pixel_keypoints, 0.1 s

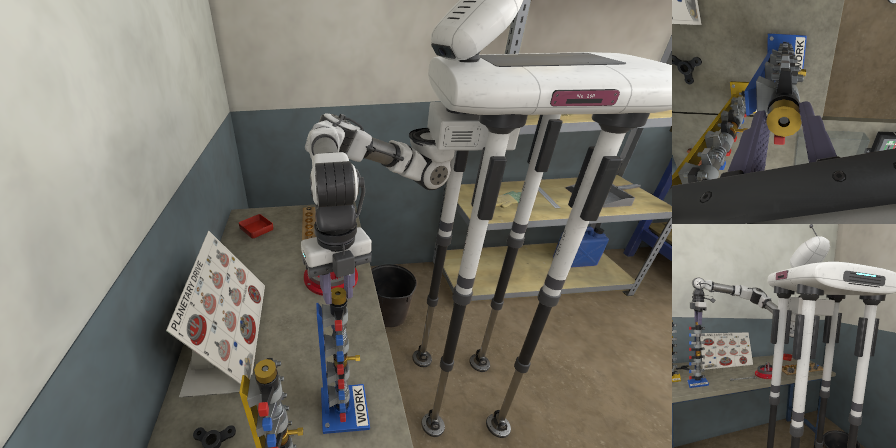R 3 128 655, 3 84 54, 94 -21 27, 31. Base. Camera 845, -3 -84 -54

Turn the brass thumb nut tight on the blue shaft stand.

R499522500484609497517594503 B500500500
